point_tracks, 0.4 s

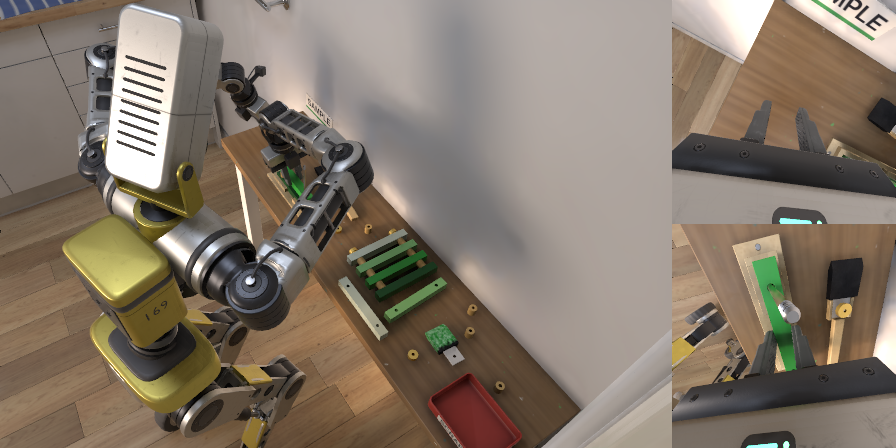R -112 -123 1296, 13 58 80, 84 -49 22, 22. L -205 -293 1427, 27 36 89, 73 53 -44, 34. Base. Camera 973, 2 -65 -76
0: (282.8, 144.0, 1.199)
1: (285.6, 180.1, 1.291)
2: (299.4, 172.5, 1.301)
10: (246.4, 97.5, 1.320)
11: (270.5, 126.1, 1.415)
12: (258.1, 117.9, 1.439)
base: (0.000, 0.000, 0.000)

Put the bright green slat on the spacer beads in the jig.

0: (282.8, 144.5, 1.200)
1: (283.6, 181.6, 1.291)
2: (301.3, 171.9, 1.303)
10: (246.5, 97.6, 1.320)
11: (270.6, 126.1, 1.415)
12: (258.1, 118.0, 1.439)
